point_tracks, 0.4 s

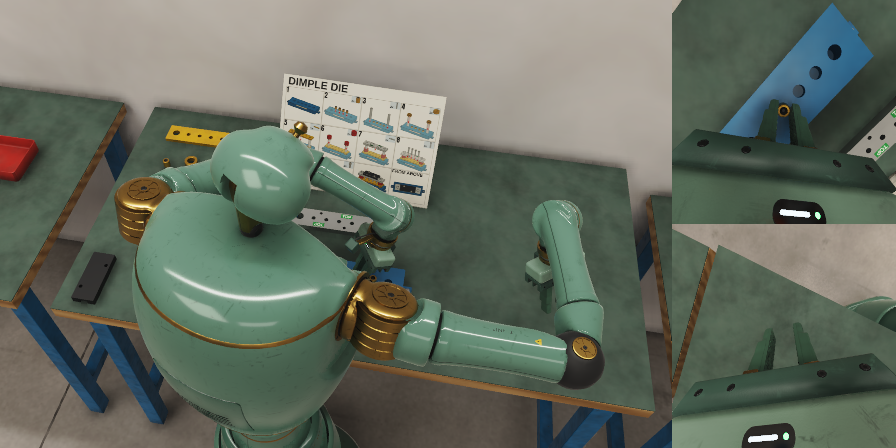R 450 164 1337, 15 82 56, -89 36 -28, 27. L 57 118 1551, -33 66 67, -34 -75 57, 17. Base. Camera 1352, 0 -61 -79
0: (554.5, 256.4, 1.270)
1: (561.3, 297.6, 1.343)
2: (543.5, 306.5, 1.330)
10: (377.5, 239.8, 1.470)
11: (356.0, 266.1, 1.561)
12: (361.5, 278.2, 1.540)
base: (0.000, 0.000, 0.000)

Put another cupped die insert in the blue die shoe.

0: (554.6, 256.3, 1.270)
1: (561.4, 297.5, 1.343)
2: (543.6, 306.4, 1.330)
10: (377.5, 241.1, 1.474)
11: (357.4, 269.9, 1.560)
12: (360.4, 276.5, 1.549)
base: (0.000, 0.000, -0.001)
